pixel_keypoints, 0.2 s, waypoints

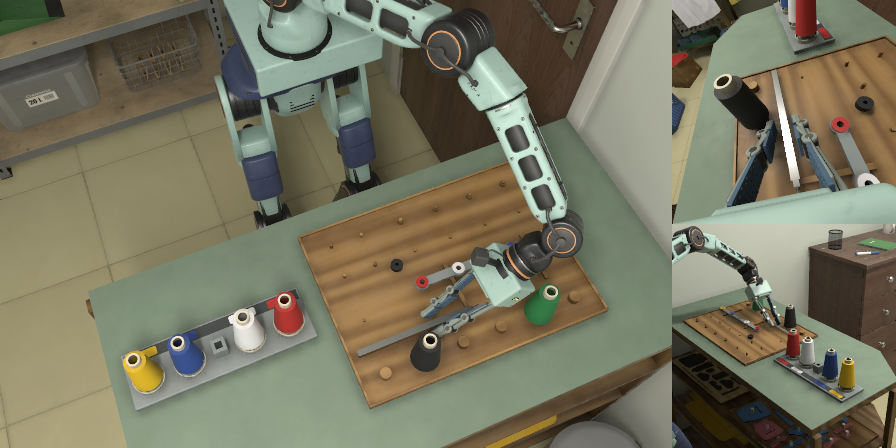R 186 175 1251, -66 57 49, -37 -81 45, 28. Base. Camera 1221, -2 -48 -87

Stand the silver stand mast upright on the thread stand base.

R648591504606662503593624505 B500500500
